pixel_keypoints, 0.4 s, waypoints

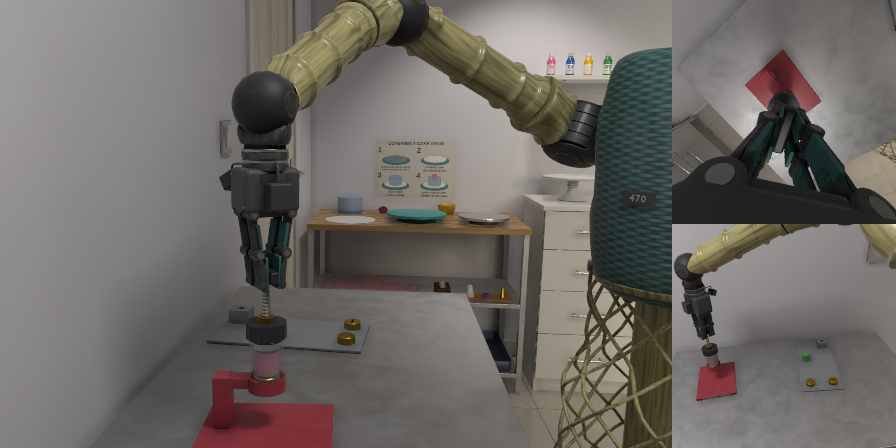R -98 69 840, -1 99 16, 84 -8 53, 13. Camera 448, 1 -99 -16

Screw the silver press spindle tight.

R430443498406577487452567510
